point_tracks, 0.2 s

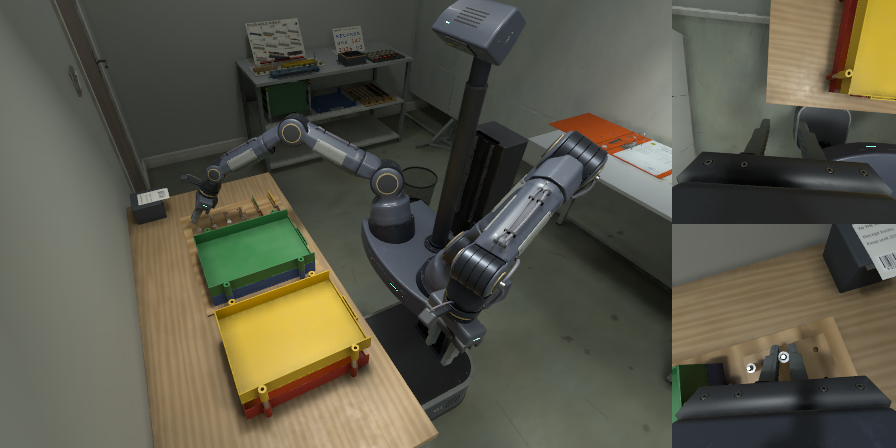R -525 -21 1408, -53 72 44, -24 -63 74, 13. L 211 255 774, -13 79 60, -44 -59 68, 40. Base. Camera 977, 0 -76 -65
0: (205.7, 192.8, 1.355)
1: (193.2, 220.0, 1.396)
2: (193.5, 214.6, 1.420)
10: (457.3, 309.4, 0.702)
11: (429.5, 336.5, 0.794)
12: (447.9, 360.3, 0.753)
base: (0.000, 0.000, 0.000)

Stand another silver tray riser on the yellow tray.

0: (204.6, 186.7, 1.308)
1: (192.2, 214.4, 1.353)
2: (192.2, 211.0, 1.367)
10: (457.4, 309.6, 0.702)
11: (429.6, 336.5, 0.794)
12: (447.9, 360.4, 0.753)
